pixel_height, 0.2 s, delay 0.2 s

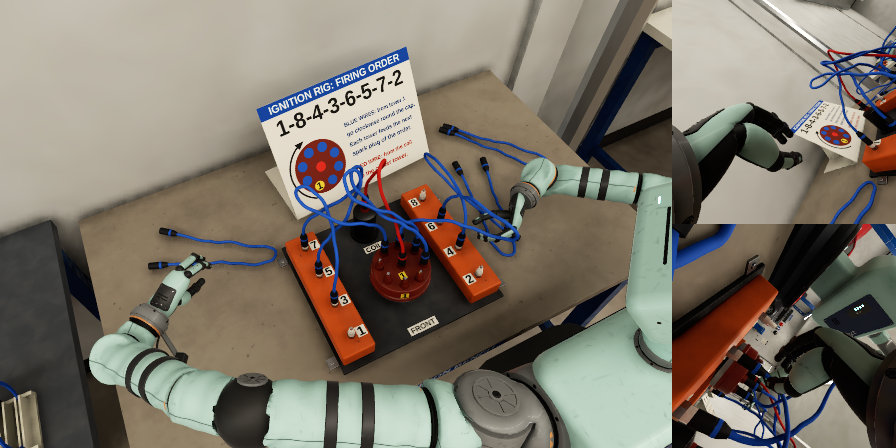R 296 933 619, -98 11 -15, 14 -7 -99, 23, tips 13 21 104, 20 57 105, 5 57 105. L -274 810 445, 30 66 69, -30 75 -59, 22, tips 13 -22 105, 20 -57 105, 5 -57 105. Base. Camera 1052, -2 83 56, 100 3 0

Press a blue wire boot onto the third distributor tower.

R486223113496510469500t500499500i500500500m501501500 L201273241t500500500i500500500m500500500 B500500500
